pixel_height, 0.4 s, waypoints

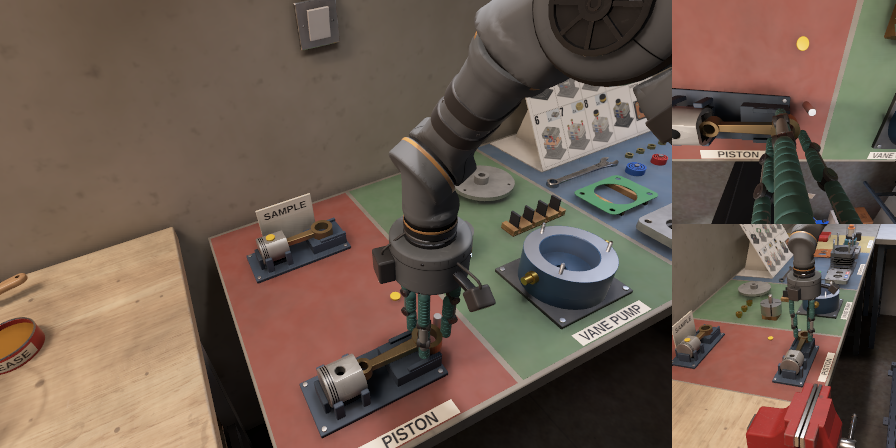R 81 523 392, 1 100 0, 31 -1 95, 43. Camera 578, -7 61 79, 99 11 0

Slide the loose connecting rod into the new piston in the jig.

R420335056500500500491
